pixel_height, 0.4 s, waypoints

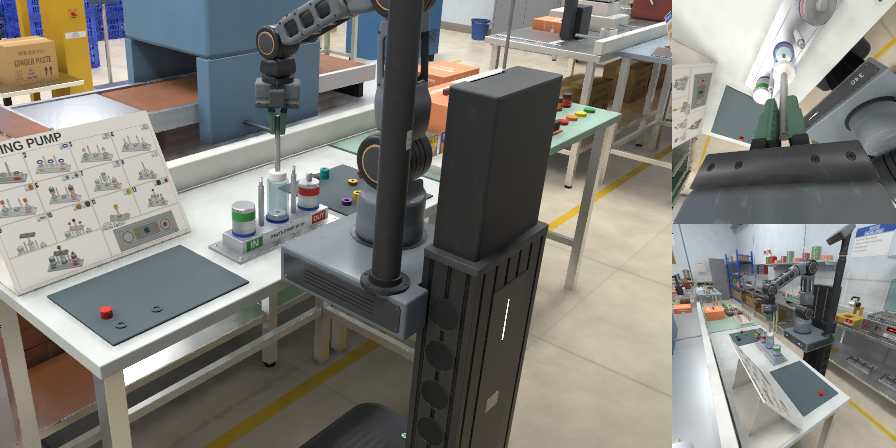R -112 471 1498, 0 100 0, 100 0 3, 11. Base. Camera 730, 2 43 90, 100 -4 0

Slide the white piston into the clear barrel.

R277137234500500500495 B500500500
